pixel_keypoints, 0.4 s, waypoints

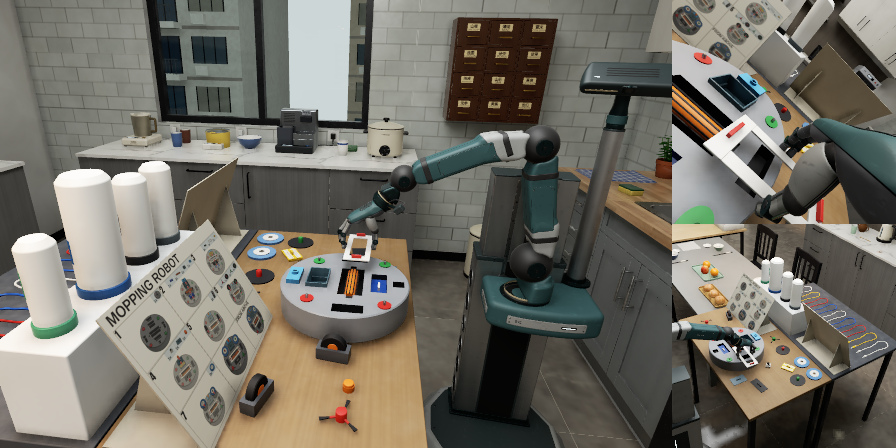R 68 61 1247, -4 93 37, -99 -8 10, 70, tips 15 4 124, 24 89 126, 6 89 126. Base. Camera 1495, 2 -93 -37

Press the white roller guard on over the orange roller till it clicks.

R524472500535530501509527500t500505500i500498500m500496500 B603501506
